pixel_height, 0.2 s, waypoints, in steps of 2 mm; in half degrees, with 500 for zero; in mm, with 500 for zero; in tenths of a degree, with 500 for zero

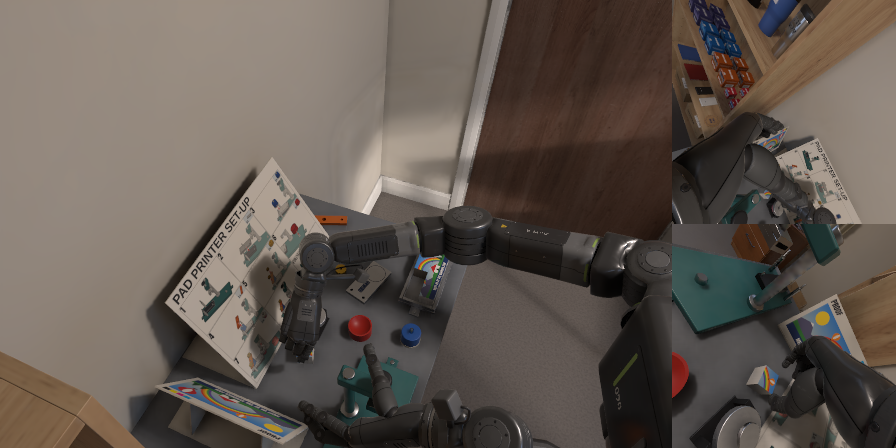R -104 1042 519, -26 97 1, -5 -1 -100, 29, tips 15 16 124, 15 77 126, 6 43 74, -10 41 66, -22 39 60. L -16 704 296, -52 23 82, 75 -32 57, 96, tips 15 12 123, 21 -106 124, 4 -106 125, -13 -107 122, -28 -104 102. Base. Camera 1903, -2 77 63, 100 3 0

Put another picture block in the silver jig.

R301349418500500500500t500499500i500500500m500500500l500500500 L338380599 B500500500
